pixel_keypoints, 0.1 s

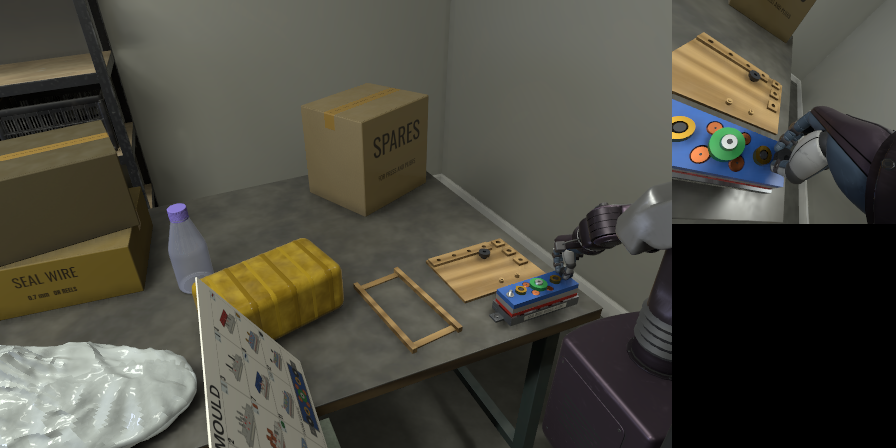R 495 102 1049, 7 85 53, -2 -53 85, 13, tips 10 23 104, 17 44 103, 5 53 106, -8 36 47, -18 35 43. Base. Camera 741, -7 -85 -52

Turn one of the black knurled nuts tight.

R733499502724572507721564496t512536482i500487494m499477487r500500500l501499501 B500500500
